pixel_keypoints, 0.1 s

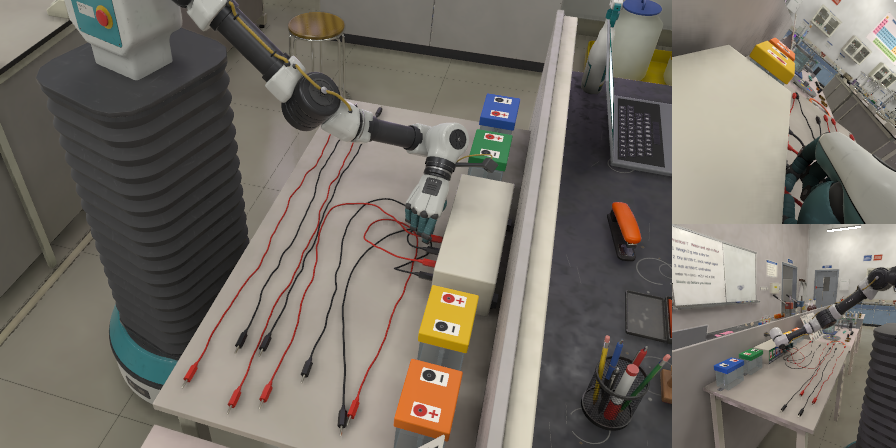R 197 37 1412, -9 88 47, -38 40 -83, 0, tips 15 39 105, 19 55 109, 7 45 63, -10 43 56, -22 42 51. Base. Camera 1019, 0 -74 -67

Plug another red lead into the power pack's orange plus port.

R603449498595520500592528496t504511494i503486492m500500500r500500500l500500500 B500500500
